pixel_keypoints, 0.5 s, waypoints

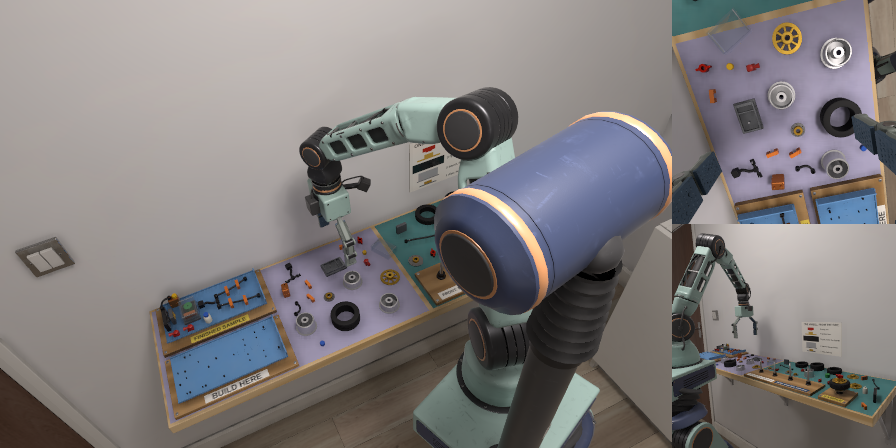R 3 47 1161, 12 71 69, 42 59 -68, 138. Base. Camera 1005, -11 -71 -70

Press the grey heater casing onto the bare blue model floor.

R494473500487499500514559500 B508507500
